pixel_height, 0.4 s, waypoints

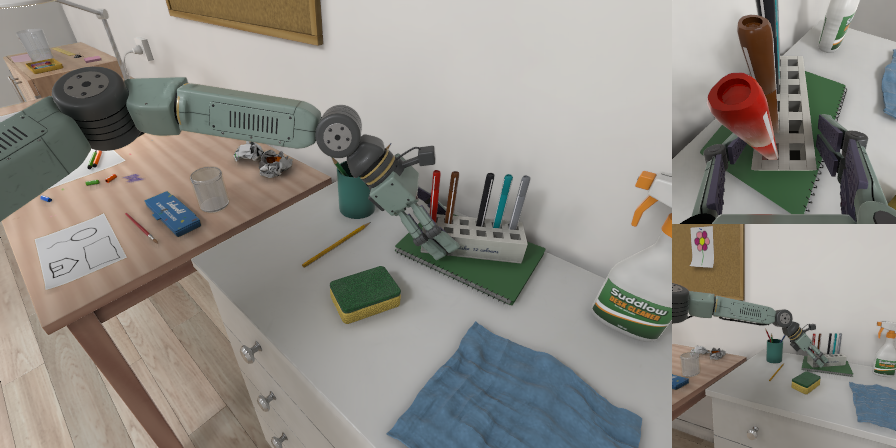R 162 417 518, 69 70 -16, -23 0 -97, 82. Camera 461, -3 61 80, 100 5 0

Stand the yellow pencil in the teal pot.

R429219064500499501500
